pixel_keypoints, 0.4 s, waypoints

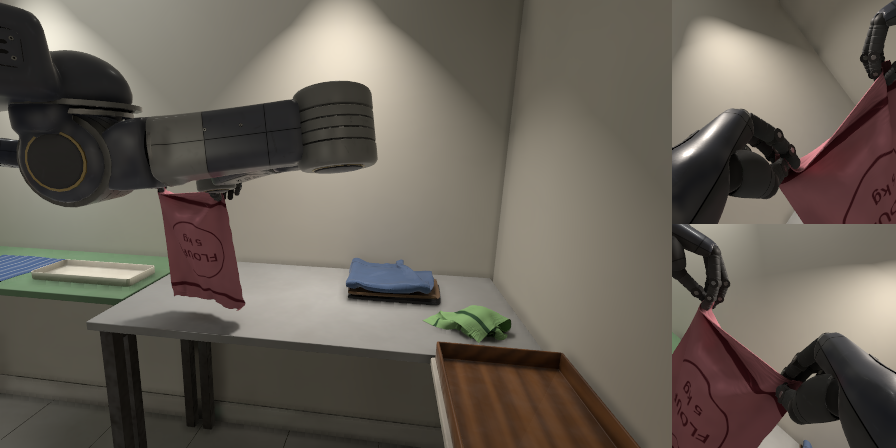R -274 -60 869, -16 59 79, -15 -81 57, 0, tips 14 50 120, 17 59 125, 4 54 124, -13 52 121, -28 54 109. L -454 -91 957, 55 66 51, -64 73 -26, 0, tips 13 -54 118, 25 -50 123, 4 -59 126, -13 -51 122, -27 -53 109. Base. Camera 1259, 2 -98 -21

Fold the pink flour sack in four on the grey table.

R378405503383465502383455502t506524486i502479491m501494497r500500500l500500500 L285393502321450502327441502t506481488i495512494m501513494r500499500l500500500 B500500500
